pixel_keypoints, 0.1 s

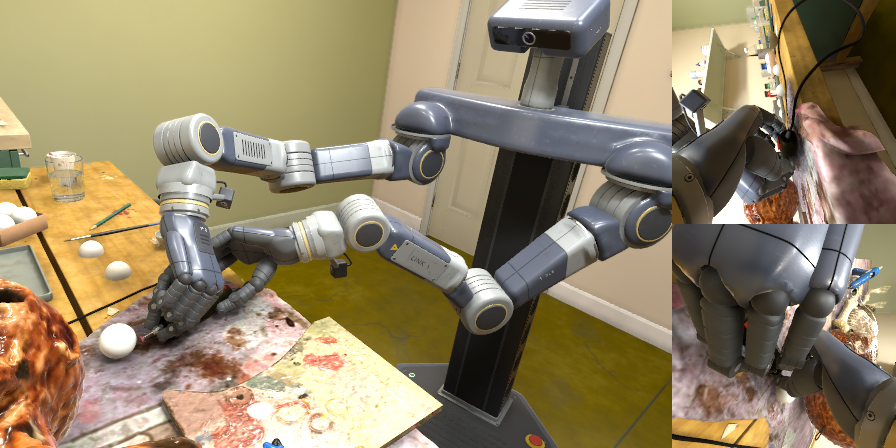R -218 127 567, -57 82 -2, 78 53 -35, 0, tips 15 35 124, 16 57 125, 6 44 74, -10 40 65, -21 39 59. L -171 103 636, -58 69 -44, 81 41 -42, 30, tips 15 -25 124, 21 -71 125, 4 -69 125, -12 -65 122, -28 -66 109. Camera 1175, 10 -92 -38

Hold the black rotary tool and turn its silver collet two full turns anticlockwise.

R357514540318646506328652500t500508497i500497499m500500497r500500497l501500497 L431523502386623508369606498t504486497i500513497m500502500r500500500l500500500
